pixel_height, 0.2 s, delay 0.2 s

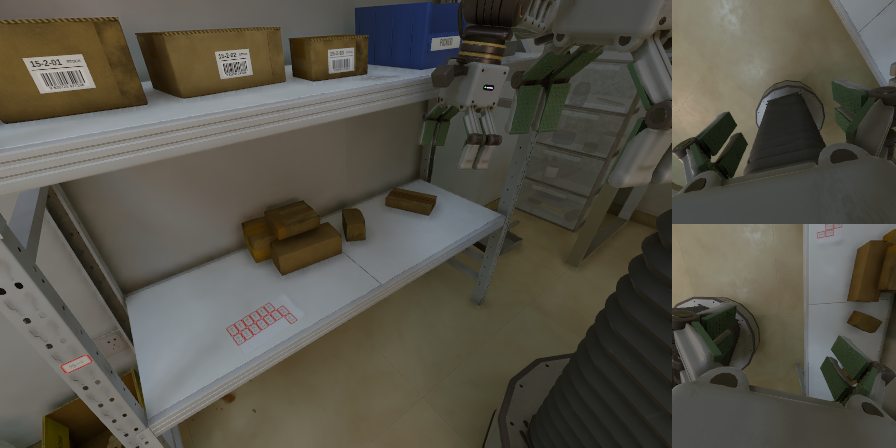R 192 207 523, -15 99 -4, -26 0 97, 112. L 206 104 261, 0 100 0, -13 0 99, 112. Camera 607, -2 55 84, 100 3 0

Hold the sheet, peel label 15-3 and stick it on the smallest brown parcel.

R445167373500509502500 L575151504500500500500
